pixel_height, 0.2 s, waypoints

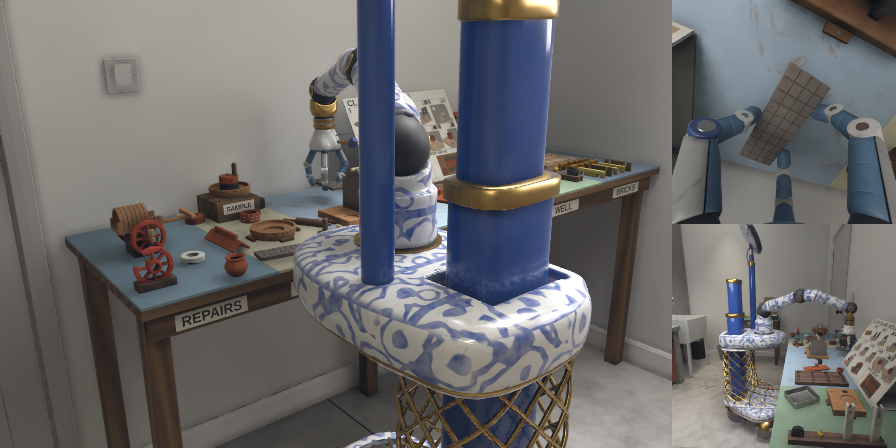R -37 389 1676, 0 100 -1, -88 0 -47, 67, tips 0 -37 147, 37 22 148, -38 22 148. Base. Camera 442, -1 29 96, 100 3 0

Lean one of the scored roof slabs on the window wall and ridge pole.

R325170087496512496497t500505500i501498500m499498500
